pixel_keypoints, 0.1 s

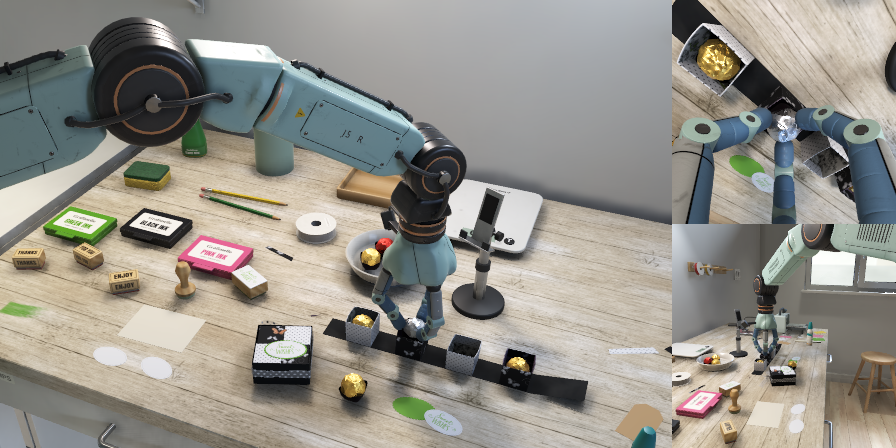R 109 134 1051, 0 84 55, 99 6 -9, 24, tips 0 -20 146, 17 10 146, -18 10 147. Camera 740, 1 -83 -55

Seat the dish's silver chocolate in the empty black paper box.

R583538500567642499589644501t500501500i499500500m502499500
